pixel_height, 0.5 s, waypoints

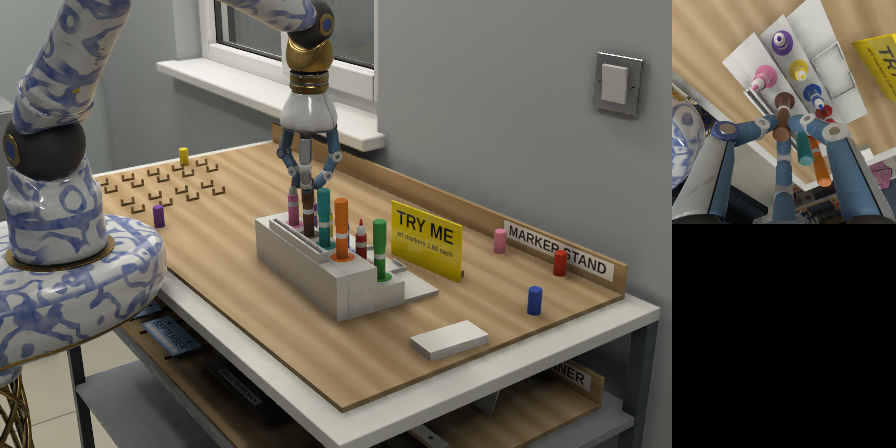R -51 438 1288, -3 100 1, 82 3 -57, 14, tips 0 -17 146, 12 7 146, -13 8 146. Base. Camera 612, -1 37 93, 100 2 0

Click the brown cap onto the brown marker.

R308181175500500500511t500493500i507505500m493504500 B500501500
